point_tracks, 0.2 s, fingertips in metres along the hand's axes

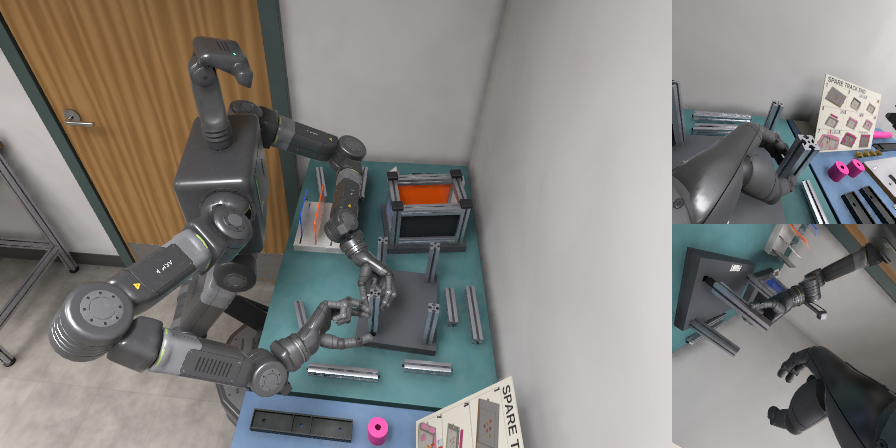R 60 204 890, 100 -3 -1, -2 -69 72, 43, tips 15 17 124, 24 75 125, 6 76 125, -10 40 66, -22 39 59. L 97 199 1083, -10 97 -22, -99 -7 12, 20, tips 14 -29 124, 24 -63 126, 6 -64 126, -10 -43 56, -22 -41 50. Base. Camera 1904, -3 -71 -70
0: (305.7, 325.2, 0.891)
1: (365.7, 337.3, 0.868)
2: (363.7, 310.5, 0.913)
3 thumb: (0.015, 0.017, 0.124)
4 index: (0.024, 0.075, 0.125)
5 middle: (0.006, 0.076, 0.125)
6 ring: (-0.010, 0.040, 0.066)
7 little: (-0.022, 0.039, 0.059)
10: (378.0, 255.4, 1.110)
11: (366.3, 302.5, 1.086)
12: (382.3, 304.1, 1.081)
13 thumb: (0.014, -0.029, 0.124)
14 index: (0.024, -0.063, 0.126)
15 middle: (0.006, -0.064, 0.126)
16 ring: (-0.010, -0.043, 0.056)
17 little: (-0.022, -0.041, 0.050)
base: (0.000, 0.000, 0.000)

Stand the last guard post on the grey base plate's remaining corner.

0: (305.5, 325.1, 0.891)
1: (365.5, 337.3, 0.867)
2: (363.5, 310.4, 0.913)
7 little: (-0.021, 0.039, 0.059)
10: (377.7, 256.2, 1.112)
11: (369.0, 303.5, 1.087)
12: (379.1, 304.4, 1.084)
13 thumb: (0.016, -0.047, 0.119)
14 index: (0.023, -0.055, 0.123)
15 middle: (0.006, -0.054, 0.122)
16 ring: (-0.010, -0.043, 0.055)
17 little: (-0.021, -0.041, 0.051)
